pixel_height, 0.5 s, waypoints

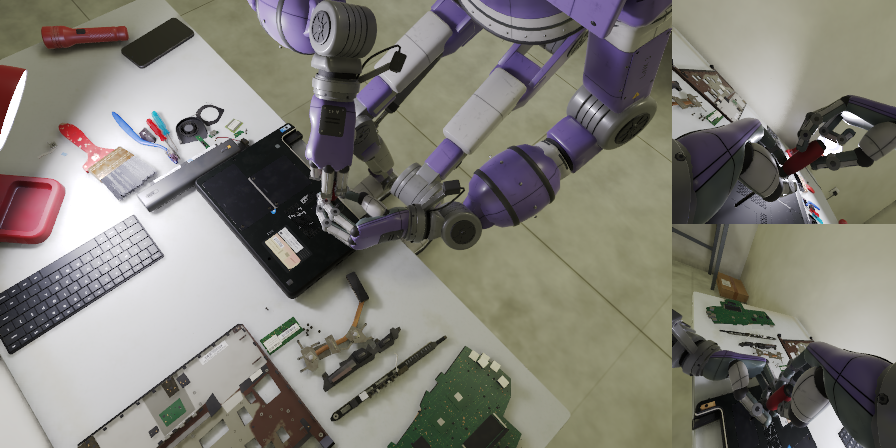R 46 633 399, 0 100 -5, -11 -5 -99, 11, tips 8 35 122, 24 60 125, 6 61 124, -11 43 56. L 38 681 398, -80 2 60, 60 5 80, 10, tips 16 -30 125, 21 -55 126, 4 -54 125, -10 -35 99. Base. Camera 788, 7 89 45, 100 -8 0

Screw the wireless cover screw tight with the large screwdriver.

R334181150500569498489t514530486i497483494m500486494r500500500 L327196106500500500499t500500500i500500500m500501499r500501501 B500499500
